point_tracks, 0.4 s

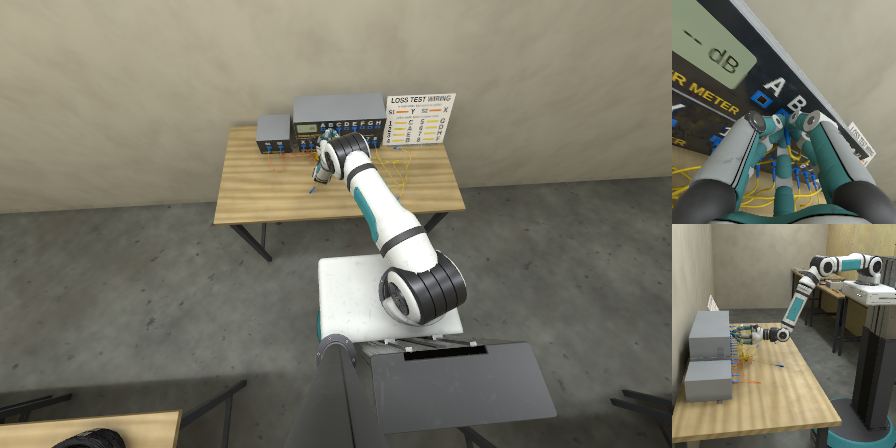R -24 -436 1079, 14 -89 43, 98 19 6, 7, tips 0 -9 146, 10 -1 145, 6 9 148, -8 11 149, -7 -1 144. Base. Camera 950, 0 -41 -91
0: (326.0, 151.3, 1.027)
1: (327.3, 132.0, 1.079)
2: (332.8, 133.1, 1.080)
3: (0.000, -0.009, 0.146)
4: (0.010, -0.001, 0.145)
5: (0.006, 0.009, 0.148)
6: (-0.008, 0.011, 0.149)
7: (-0.007, -0.001, 0.144)
base: (0.000, 0.000, 0.000)

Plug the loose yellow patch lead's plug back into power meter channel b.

0: (325.8, 149.7, 1.030)
1: (327.8, 130.7, 1.082)
2: (331.8, 131.6, 1.083)
3: (0.000, -0.001, 0.142)
4: (-0.003, 0.000, 0.137)
5: (0.000, -0.004, 0.140)
6: (-0.005, 0.007, 0.147)
7: (0.005, 0.001, 0.137)
